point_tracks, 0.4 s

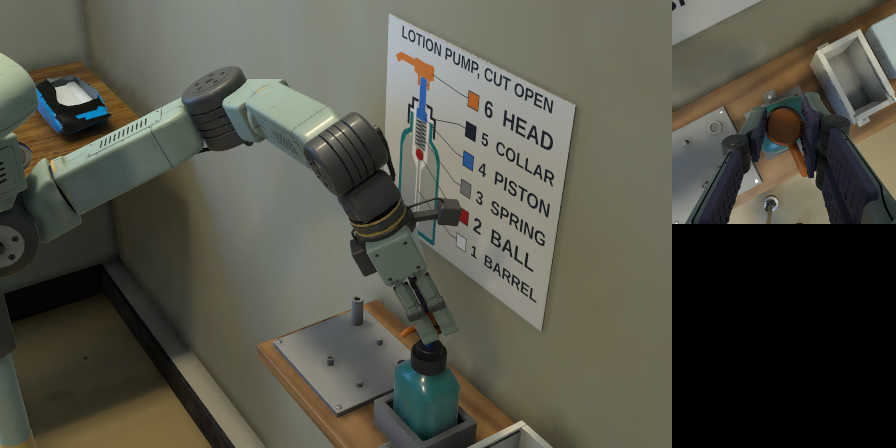R 116 109 1100, 43 75 50, 8 53 -85, 28. Camera 871, 0 -85 -53
0: (391.8, 240.0, 1.040)
1: (428.8, 301.8, 1.121)
2: (435.5, 326.3, 1.080)

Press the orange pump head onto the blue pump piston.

0: (391.7, 240.9, 1.041)
1: (426.5, 297.2, 1.132)
2: (436.3, 333.6, 1.071)
